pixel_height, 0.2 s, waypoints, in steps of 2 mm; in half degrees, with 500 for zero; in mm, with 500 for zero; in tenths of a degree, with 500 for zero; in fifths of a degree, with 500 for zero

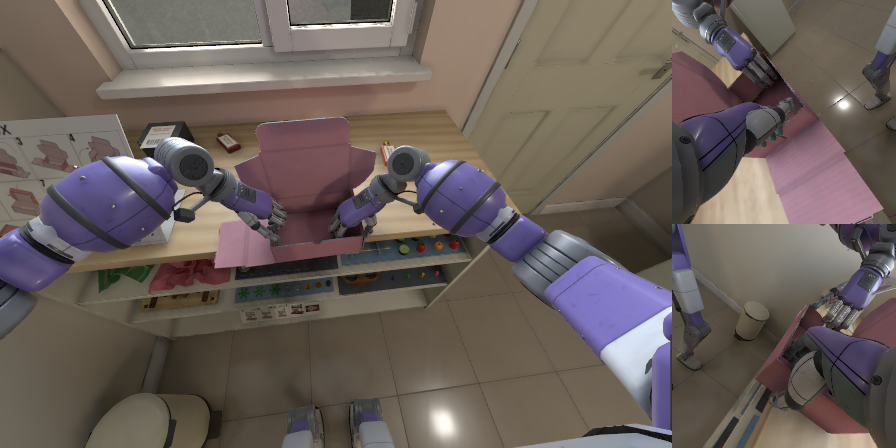R 45 506 330, -1 100 0, -97 -1 -25, 47, tips 15 18 124, 21 79 125, 4 81 125, -13 77 122. L -194 471 332, -25 96 9, -96 -24 -16, 0, tips 65 -95 79, 23 -80 105, 5 -84 111, -13 -78 106. Base. Head -6 54. Camera 1391, 0 81 59, 100 0 0

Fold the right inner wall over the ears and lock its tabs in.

R353235441500500499498t500500500i501499500m500496500r500500500 L254231451496499506500t500500500i500498502m499496504r499494503
